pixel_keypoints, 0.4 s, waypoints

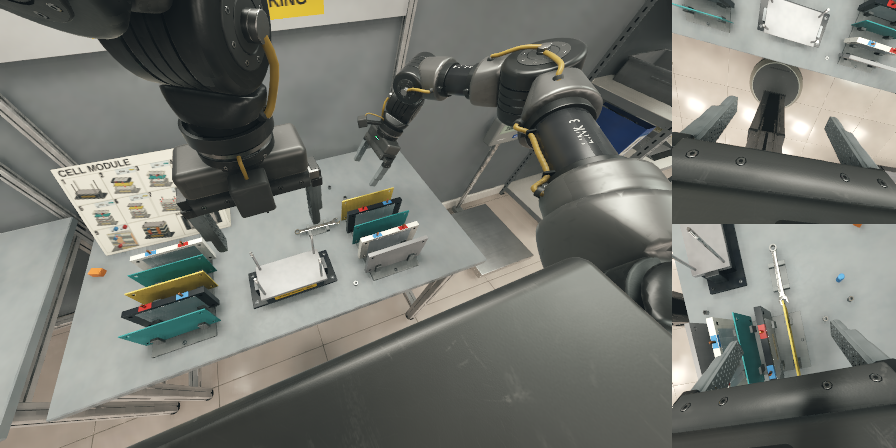R 92 -170 756, -40 64 65, -33 -76 55, 110. L -85 3 310, 0 59 81, 93 -29 21, 110. Base. Camera 1603, 0 -59 -81

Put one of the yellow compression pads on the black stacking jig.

R549371510534435524522407495 L396389510474480515375532497 B500500499
